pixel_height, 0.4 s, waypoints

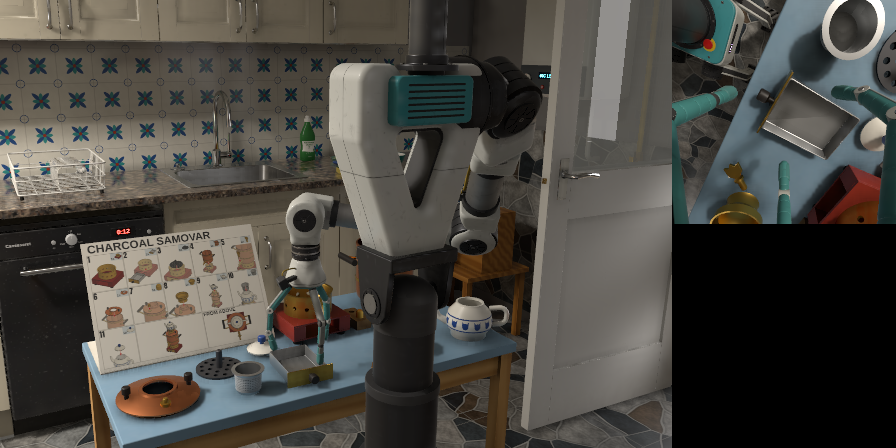R -61 618 1331, 0 100 0, -45 0 89, 124, tips 0 -68 199, 59 35 200, -59 34 200. Base. Camera 698, 0 25 97, 100 -1 0

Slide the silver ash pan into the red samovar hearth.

R307369023500500500501t500500500i500500500m500500500 B500500500
